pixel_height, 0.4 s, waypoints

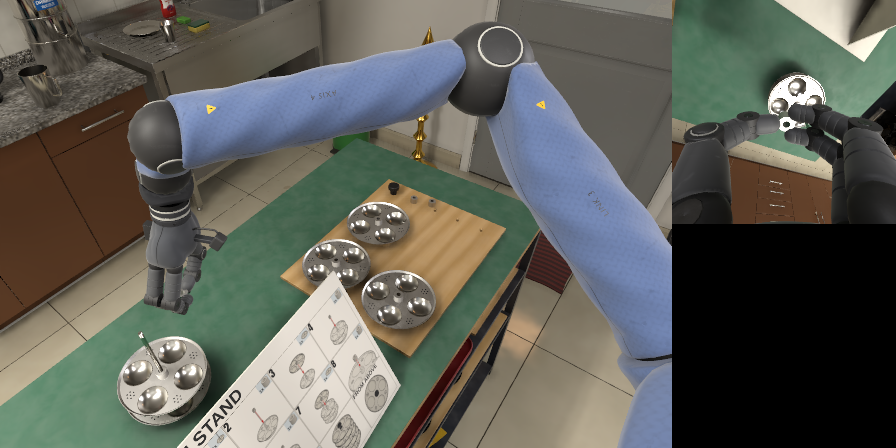R -300 648 526, -13 99 -10, -20 -12 -97, 6, tips 0 -16 158, 15 14 160, -15 12 159. Base. Camera 894, -3 68 74, 100 4 0

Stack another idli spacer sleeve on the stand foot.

R127318252500496501494t500508496i500490494m500494497
